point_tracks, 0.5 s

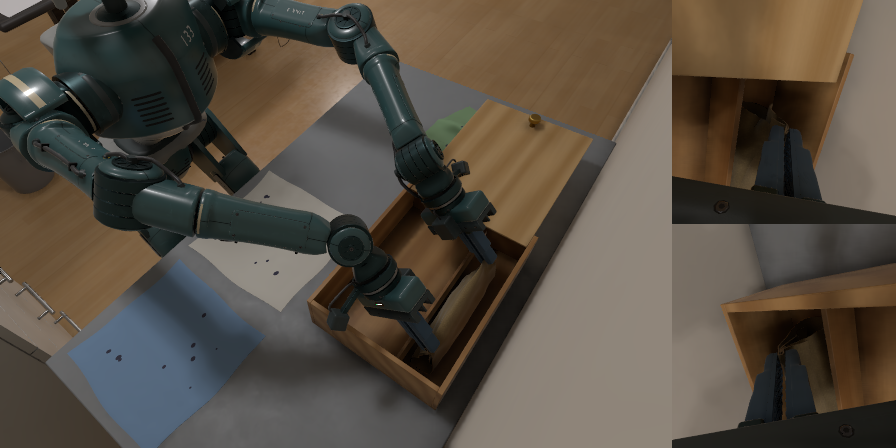R 140 180 680, 59 76 29, -52 7 85, 6. L 257 54 762, 61 74 29, 51 -8 -86, 3. Base. Camera 739, -6 -59 -80
0: (382.9, 284.4, 0.645)
1: (432.5, 341.9, 0.669)
2: (420.9, 339.4, 0.690)
10: (447.8, 201.8, 0.728)
11: (490.6, 254.5, 0.752)
12: (479.6, 254.8, 0.772)
base: (0.000, 0.000, 0.000)

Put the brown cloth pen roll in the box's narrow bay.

0: (388.5, 289.2, 0.644)
1: (434.9, 346.0, 0.674)
2: (423.2, 342.8, 0.695)
10: (452.5, 206.0, 0.727)
11: (491.4, 259.0, 0.758)
12: (481.8, 258.7, 0.775)
